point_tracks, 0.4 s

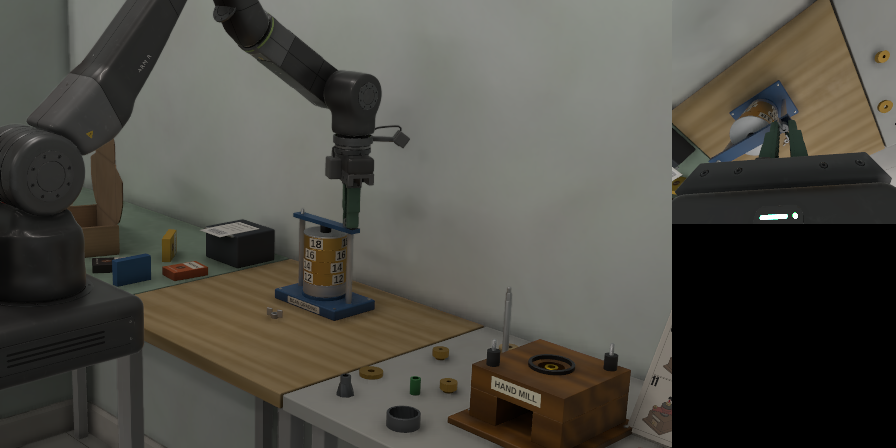R 26 -8 1942, -2 97 25, 27 25 -93, 12. Base. Camera 658, 3 -97 -25
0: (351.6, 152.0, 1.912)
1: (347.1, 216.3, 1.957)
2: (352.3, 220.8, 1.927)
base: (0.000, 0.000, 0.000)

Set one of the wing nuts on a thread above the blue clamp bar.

0: (351.3, 152.9, 1.913)
1: (346.2, 215.3, 1.972)
2: (352.4, 223.7, 1.914)
